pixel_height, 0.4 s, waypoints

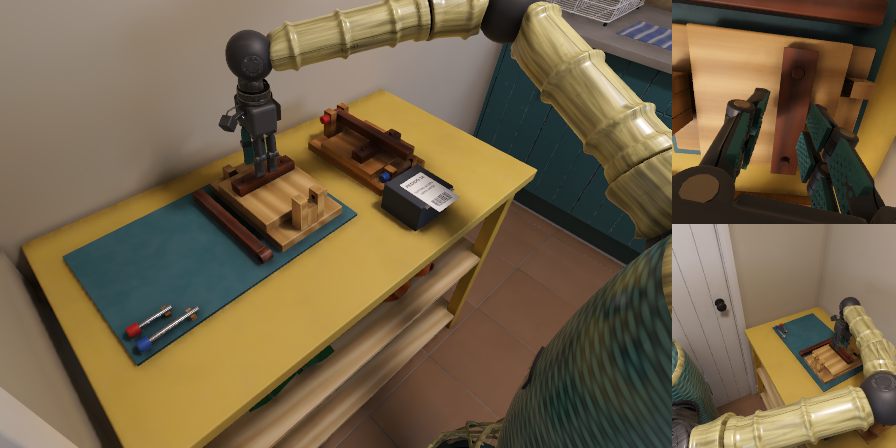R -142 548 731, -1 100 1, -57 -1 82, 39. Base. Camera 670, 3 71 70, 100 -4 0

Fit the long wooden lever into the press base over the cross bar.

R249176126499572500499 B500500500
